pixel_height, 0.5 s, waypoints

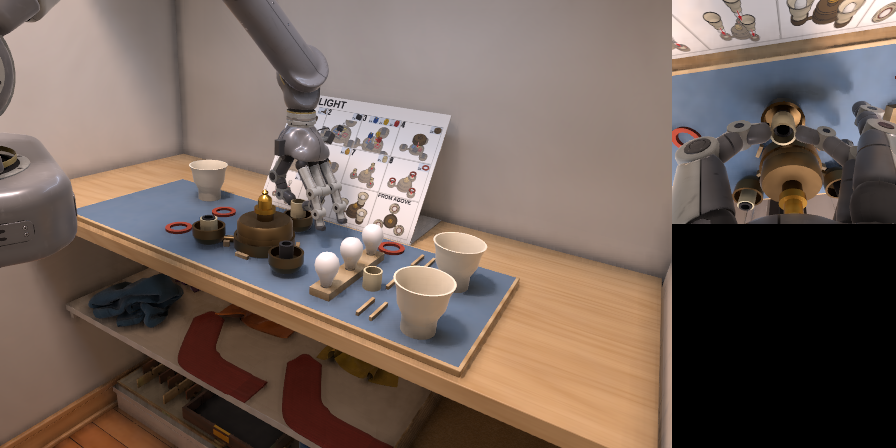R -57 371 1003, 1 100 -1, 74 -1 -68, 28, tips 0 -28 157, 30 98 176, 0 23 160, -30 94 176. Base. Camera 440, 2 38 93, 100 -6 0

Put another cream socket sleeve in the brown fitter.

R298210056500500500485t500504498i500500500m500493497r500500500
